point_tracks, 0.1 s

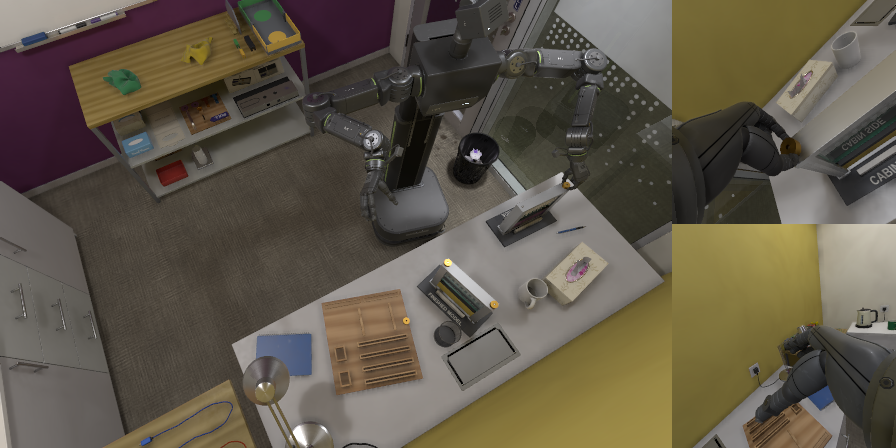R 140 -41 1121, 46 87 16, -72 47 -50, 81, tips 13 -10 103, 18 89 104, 3 90 105, -11 90 102, -24 88 86. L 897 -153 1500, 2 42 91, -42 -82 39, 9, tips 13 -23 104, 14 -54 105, 6 -36 58, -8 -33 53, -17 -33 47. Base. Camera 2291, -2 -43 -90
0: (364.6, 171.7, 1.102)
1: (394.4, 201.1, 1.146)
2: (371.5, 216.8, 1.095)
3: (0.013, -0.010, 0.103)
4: (0.018, 0.089, 0.104)
5: (0.003, 0.090, 0.105)
6: (-0.011, 0.090, 0.102)
7: (-0.024, 0.088, 0.086)
10: (583.7, 166.4, 1.391)
11: (563.8, 180.6, 1.506)
12: (568.8, 186.5, 1.495)
13: (0.013, -0.023, 0.104)
14: (0.014, -0.054, 0.105)
15: (0.006, -0.036, 0.058)
16: (-0.008, -0.033, 0.053)
17: (-0.017, -0.033, 0.047)
base: (0.000, 0.000, 0.000)

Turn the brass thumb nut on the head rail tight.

0: (364.7, 171.7, 1.102)
1: (394.5, 201.1, 1.146)
2: (371.6, 216.8, 1.095)
10: (583.8, 166.3, 1.392)
11: (565.8, 181.2, 1.505)
12: (567.0, 185.7, 1.496)
13: (0.015, -0.044, 0.097)
14: (0.016, -0.036, 0.098)
15: (0.006, -0.036, 0.056)
16: (-0.008, -0.033, 0.051)
17: (-0.017, -0.033, 0.046)
